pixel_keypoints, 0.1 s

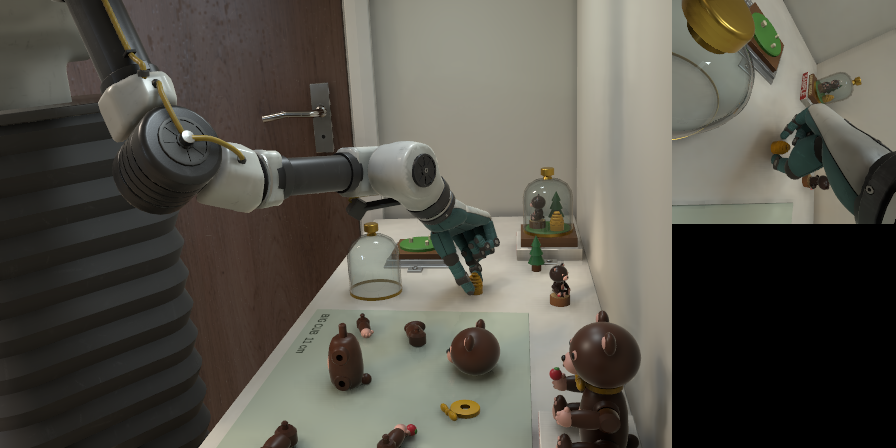R 203 84 999, 39 92 8, 46 -27 84, 16, tips 15 25 124, 15 68 125, 7 43 74, -10 40 66, -21 39 60. Base. Camera 371, -9 -96 -25

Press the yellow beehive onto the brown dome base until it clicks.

R604472500632588502638577498t500503501i500497501m500500500r500500500l500500500
